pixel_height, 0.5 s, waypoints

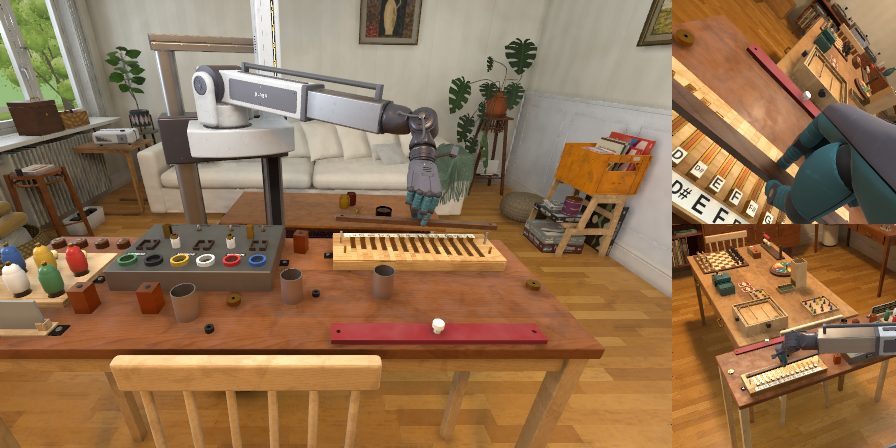R 213 328 711, -10 99 0, 1 0 -100, 0, tips 16 35 122, 16 62 122, 7 33 70, -8 29 64, -16 31 57. Base. Camera 426, 1 44 90, 100 -2 0

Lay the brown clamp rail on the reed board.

R421219093501499494500t501515495i502485496m500500500r500500499l500500501 B500500500
